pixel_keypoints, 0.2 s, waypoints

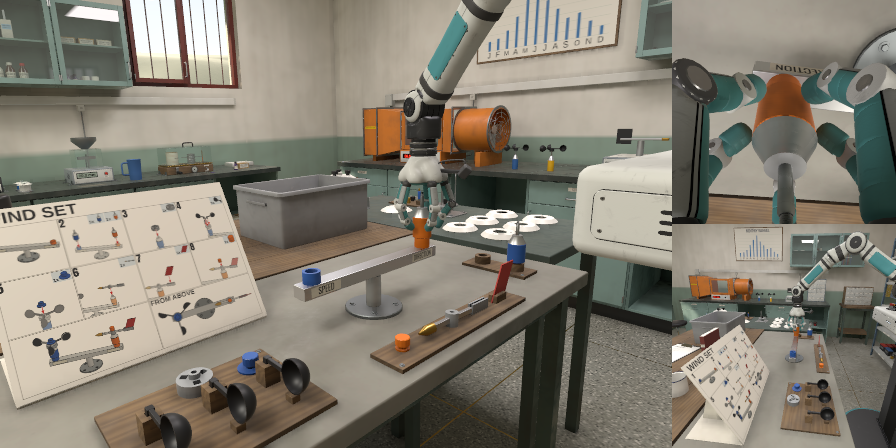R 194 -4 991, 3 98 21, -100 1 8, 51, tips 0 -33 146, 31 -10 146, 19 27 146, -20 27 146, -31 -10 146. Base. Camera 380, -3 -97 -22

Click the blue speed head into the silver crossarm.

R585416500603496499567496500t500496500i504498501m502503501r498502501l495498500 B500500500
